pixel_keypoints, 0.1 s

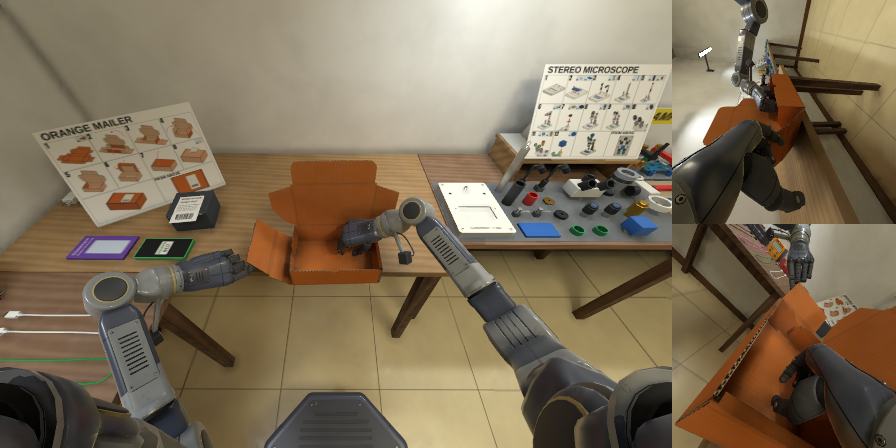R 37 84 705, -20 53 82, -98 -12 -16, 10, tips 15 29 124, 16 65 125, 6 43 75, -10 40 66, -22 39 60. L -255 110 609, 8 -7 99, -99 11 9, 51, tips 15 -2 124, 16 -91 125, 6 -44 75, -10 -40 66, -22 -39 59. Base. Head 0 48. Camera 1361, 0 -67 -74

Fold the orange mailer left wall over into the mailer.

R523515519519547517505544514t502485502i500500500m500500500r500500500l500500500 L371567486393556494420553475i500498499m500499499r500500499l500500500 E501500
